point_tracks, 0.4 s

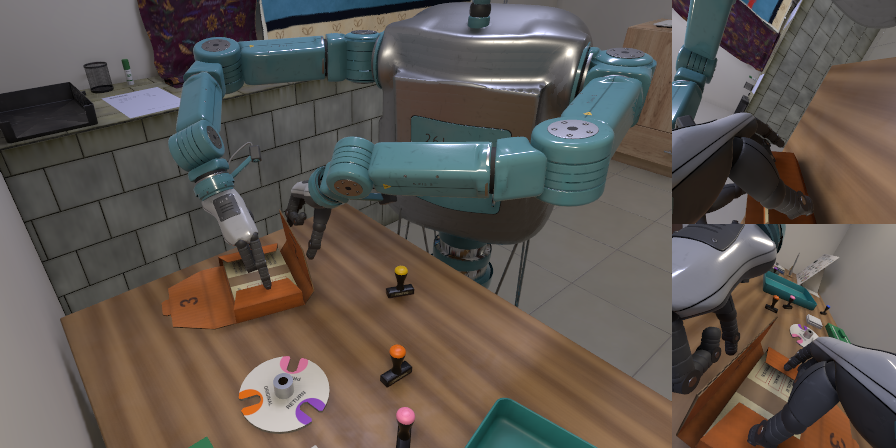R -129 69 794, 25 77 58, 34 50 -80, 62, tips 19 -7 123, 15 95 126, 6 44 74. L -64 20 840, -27 82 50, 46 57 -68, 54, tips 15 0 124, 15 -93 125, 6 -44 74. Base. Camera 1339, -3 -85 -53
0: (232.3, 207.9, 0.724)
1: (254.1, 250.7, 0.827)
2: (264.1, 277.9, 0.761)
3: (0.019, -0.007, 0.123)
4: (0.015, 0.095, 0.126)
5: (0.006, 0.044, 0.074)
10: (316.1, 176.3, 0.780)
11: (308.1, 246.7, 0.815)
12: (291.3, 222.6, 0.865)
13: (0.015, 0.000, 0.124)
14: (0.015, -0.093, 0.125)
15: (0.006, -0.044, 0.074)
base: (0.000, 0.000, 0.000)

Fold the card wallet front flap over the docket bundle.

0: (232.3, 208.3, 0.724)
1: (254.2, 251.1, 0.827)
2: (264.1, 278.2, 0.762)
4: (0.016, 0.095, 0.126)
10: (316.1, 176.4, 0.780)
11: (308.1, 246.8, 0.815)
12: (291.2, 222.7, 0.865)
